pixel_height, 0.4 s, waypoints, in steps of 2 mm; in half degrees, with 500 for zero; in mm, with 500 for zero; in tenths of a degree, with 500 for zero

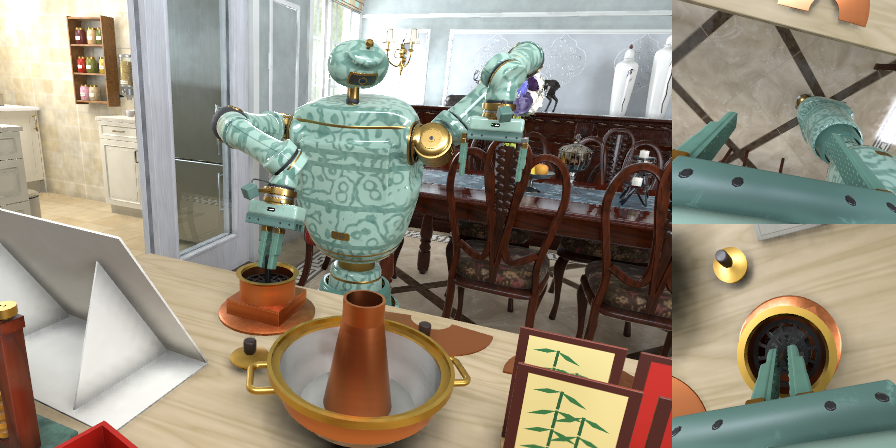R -123 343 880, -13 94 -31, -92 0 40, 11. L 352 164 1028, 0 100 0, -92 0 40, 110. Base. Camera 1234, 1 28 96, 100 -5 0

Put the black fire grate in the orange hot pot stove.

R267271435500500500489 L489172535 B500500500
